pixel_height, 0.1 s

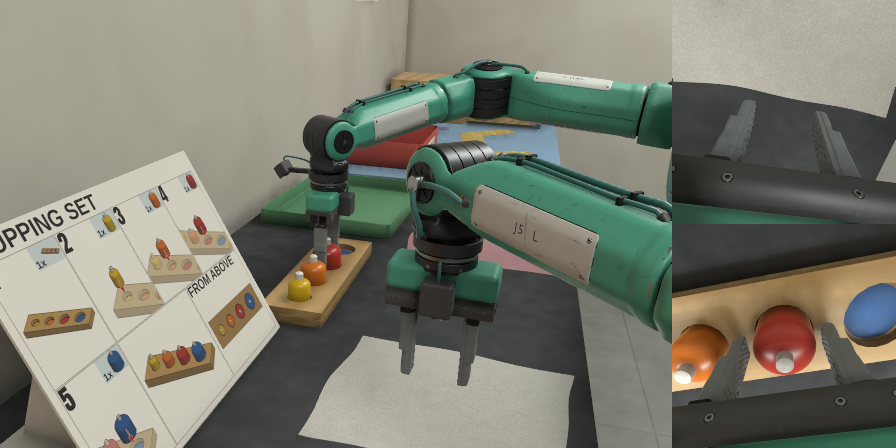R -4 429 1127, 0 100 1, 28 -1 96, 64. L 118 369 637, -1 100 1, 94 1 -33, 50. Base. Camera 478, 1 32 95, 100 -3 0

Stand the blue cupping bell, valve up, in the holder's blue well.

R327230091500500500500 L435365109 B500500500
